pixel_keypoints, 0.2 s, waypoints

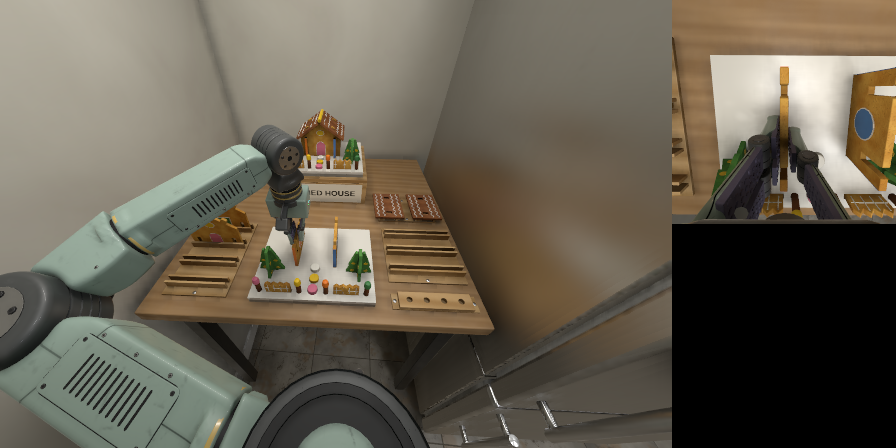R -101 28 581, 0 64 77, 100 3 -3, 8. Base. Head 0 43. Camera 503, 0 -73 -68

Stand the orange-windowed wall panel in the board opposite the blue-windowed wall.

R453465500453514501468515500 B500500500
